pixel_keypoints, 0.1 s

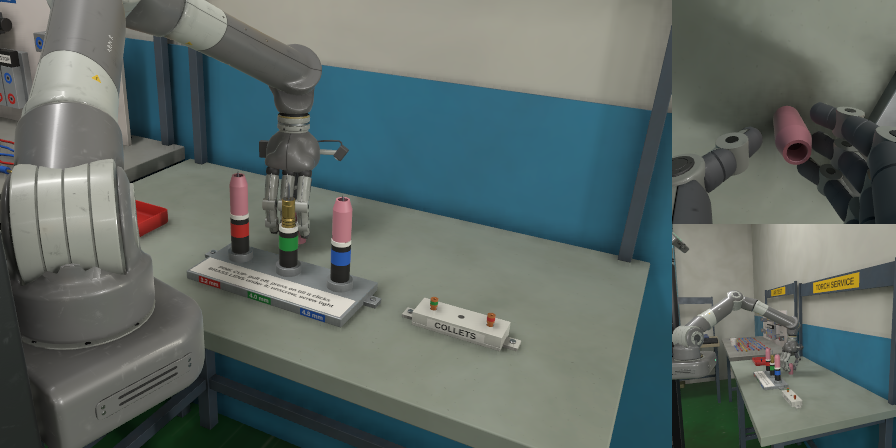R -83 -8 1294, -3 95 32, -16 31 -94, 47, tips 0 -34 176, 30 33 178, 0 36 178, -30 26 177. Camera 570, 3 -91 -41

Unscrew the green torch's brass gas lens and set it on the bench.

R457394497460478494452491499t500503501i500496500m500496500r500504501
